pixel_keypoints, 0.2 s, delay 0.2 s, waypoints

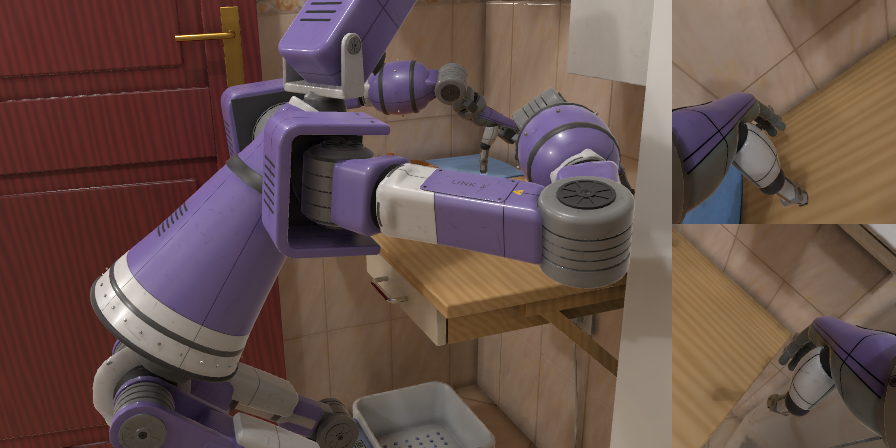R 407 -9 1102, 17 90 39, 85 -34 41, 43, tips 15 18 124, 21 76 125, 4 76 125, -12 76 122. L 377 -137 1553, 14 93 35, -95 22 -21, 84, tips 15 2 124, 22 -96 125, 4 -96 125, -12 -96 122. Base. Camera 1268, -5 -94 -33

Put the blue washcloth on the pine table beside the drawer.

R751384500740499501765481499t500500500 L658331532639413531681400532t500503500i499498500m500497500r500497500 B500500500
